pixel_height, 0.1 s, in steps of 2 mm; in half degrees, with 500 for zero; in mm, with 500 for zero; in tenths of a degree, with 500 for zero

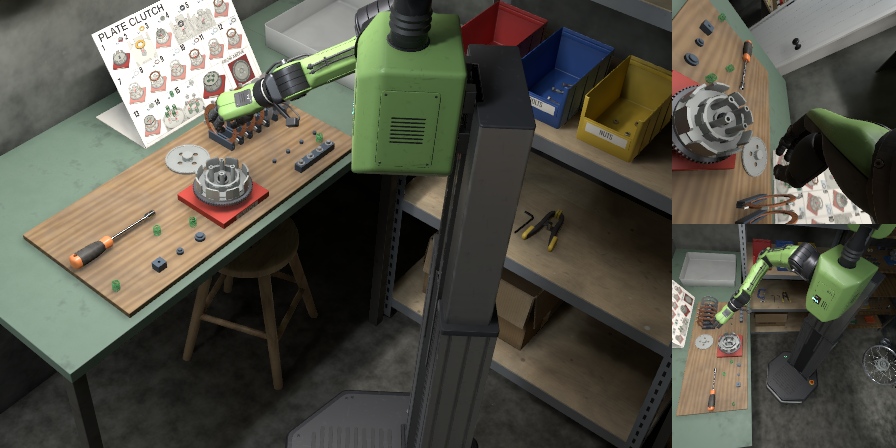R -197 1307 1698, -25 84 47, -95 -12 -30, 13, tips 15 34 123, 23 61 125, 6 61 125, -10 40 65. Base. Camera 2317, 3 69 73, 100 -4 0

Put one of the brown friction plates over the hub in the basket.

R228124501506483500499t500501500i500499500m500499500r500500500 B500500500
